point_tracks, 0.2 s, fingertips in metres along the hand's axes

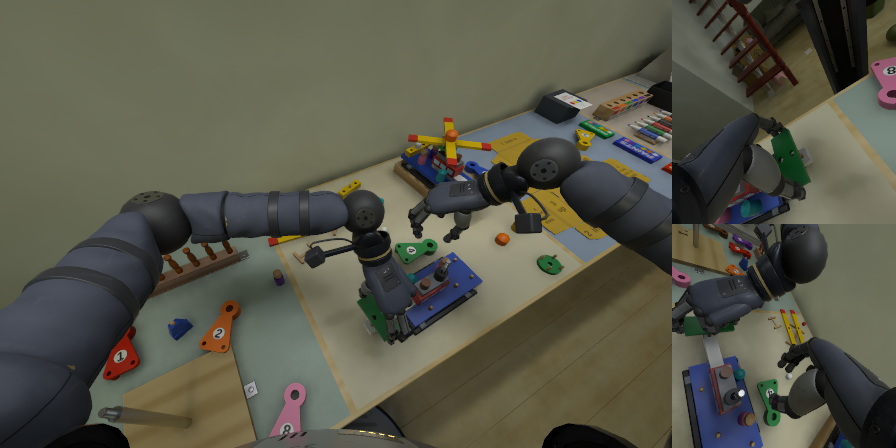R 200 20 557, 0 62 78, -94 -26 21, 41, tips 15 19 124, 24 75 126, 6 75 125, -10 40 66, -21 39 60. L 83 178 539, -1 62 78, -53 -67 52, 87, tips 15 3 125, 24 -99 126, 6 -99 126, -10 -43 56, -22 -41 51. Base. Head 0 52. Camera 622, 0 -62 -78
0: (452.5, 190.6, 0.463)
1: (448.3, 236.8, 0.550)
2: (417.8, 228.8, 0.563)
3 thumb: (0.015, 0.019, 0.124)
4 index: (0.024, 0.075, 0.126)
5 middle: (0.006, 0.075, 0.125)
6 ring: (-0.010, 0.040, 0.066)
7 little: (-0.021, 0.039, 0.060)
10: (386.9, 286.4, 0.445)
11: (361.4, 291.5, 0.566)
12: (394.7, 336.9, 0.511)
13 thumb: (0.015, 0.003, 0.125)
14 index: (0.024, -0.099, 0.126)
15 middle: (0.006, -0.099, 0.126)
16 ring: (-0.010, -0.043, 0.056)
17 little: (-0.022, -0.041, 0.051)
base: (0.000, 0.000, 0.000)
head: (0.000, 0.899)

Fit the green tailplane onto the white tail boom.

0: (452.5, 190.7, 0.463)
1: (448.4, 236.8, 0.550)
2: (417.8, 228.9, 0.563)
5 middle: (0.006, 0.076, 0.125)
6 ring: (-0.011, 0.040, 0.066)
7 little: (-0.021, 0.039, 0.059)
10: (387.1, 287.4, 0.444)
11: (363.8, 295.2, 0.562)
12: (392.1, 334.5, 0.514)
13 thumb: (0.016, -0.024, 0.126)
14 index: (0.023, -0.084, 0.128)
15 middle: (0.006, -0.085, 0.126)
17 little: (-0.021, -0.041, 0.051)
base: (0.000, 0.000, 0.001)
head: (-0.002, 0.896)
